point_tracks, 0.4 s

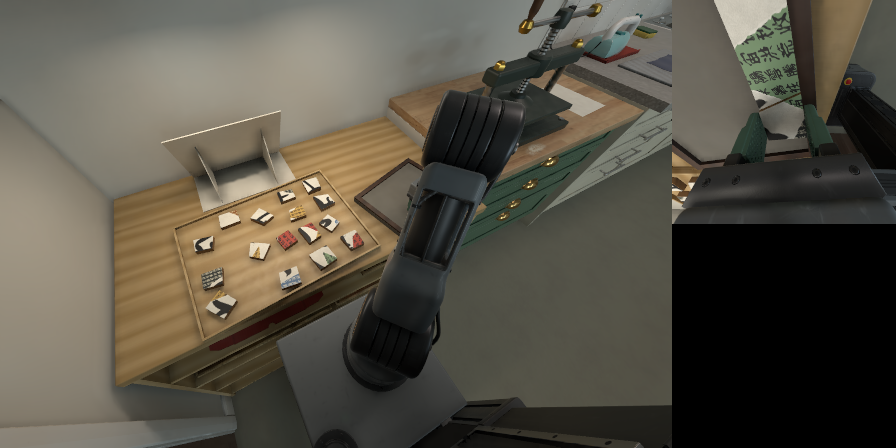R 262 -40 800, 0 59 81, 66 61 -44, 48. Base. Head -27 54. Camera 666, 0 -59 -81
0: (430.7, 182.8, 0.703)
1: (410.4, 203.9, 0.815)
2: (427.8, 216.8, 0.785)
base: (0.000, 0.000, 0.000)
head: (-0.476, 0.943)

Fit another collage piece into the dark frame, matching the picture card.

0: (431.0, 182.8, 0.703)
1: (408.9, 202.6, 0.819)
2: (430.1, 218.3, 0.782)
